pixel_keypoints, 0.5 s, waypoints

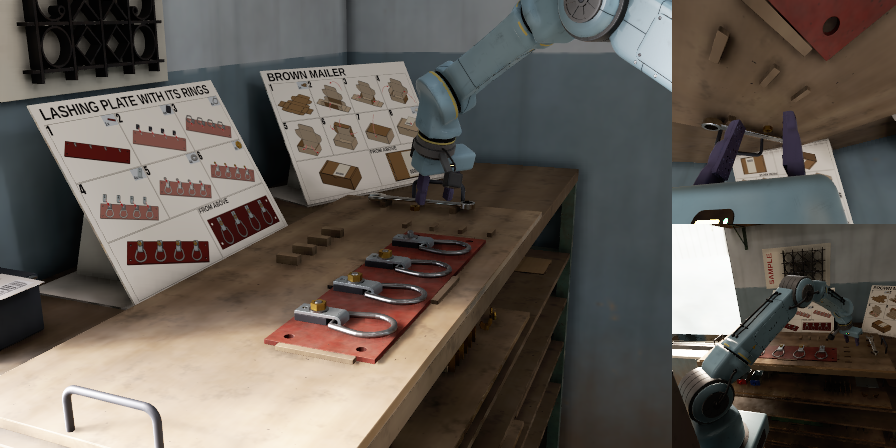R 152 -47 1300, -12 84 53, -89 15 -44, 46. Base. Camera 1187, -2 -96 -26

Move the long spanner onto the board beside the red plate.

R629362565607442562595454543 B500500500
